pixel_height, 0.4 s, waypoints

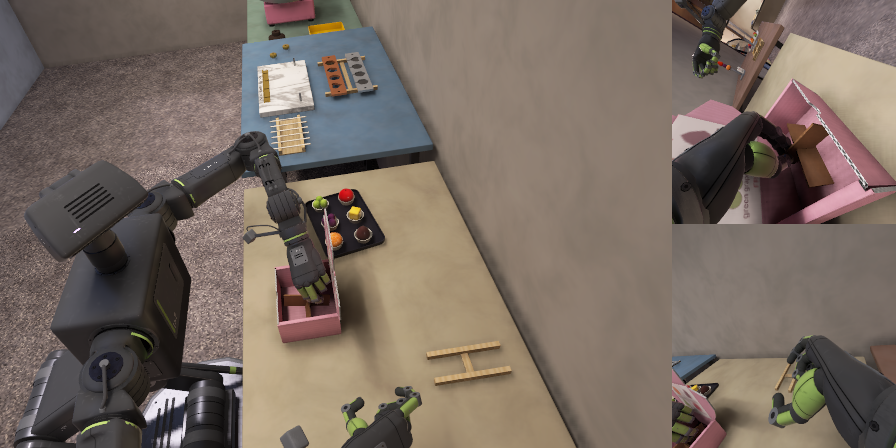R 12 705 338, 1 49 87, 96 -26 13, 32, tips 16 14 109, 15 79 109, 6 43 74, -10 40 66, -21 39 60. L -116 876 666, 31 95 -6, -12 10 99, 0, tips 15 -41 124, 24 -53 125, 7 -54 125, -10 -40 60, -21 -40 54. Base. Camera 923, -6 69 72, 100 8 0

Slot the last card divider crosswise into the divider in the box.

R378393218500500500501t500500500i500500500m500500500r500500499l500500500 L312294051498501490500t503477490i497511495m499510495r500499497l500499498 B500500500
